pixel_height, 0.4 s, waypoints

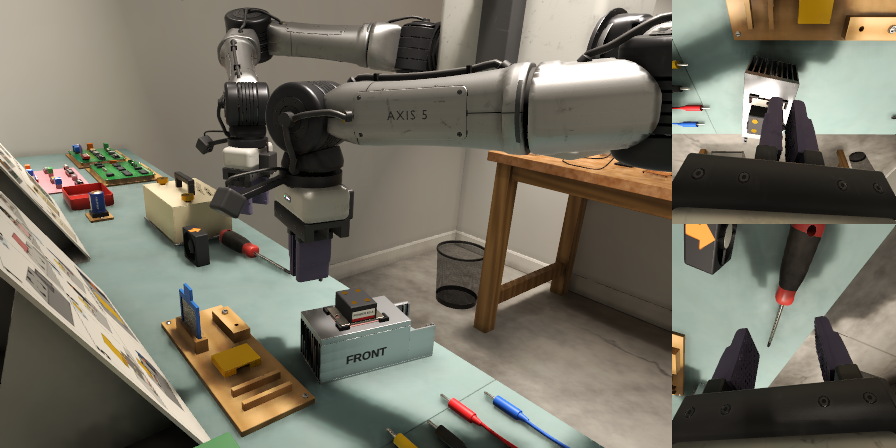R -148 258 832, 1 100 0, 29 0 96, 56. L -24 236 513, 0 100 -1, -44 0 90, 8. Camera 368, 1 34 94, 100 -3 0

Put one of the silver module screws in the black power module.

R249201110500548500500 L327280117500505499498
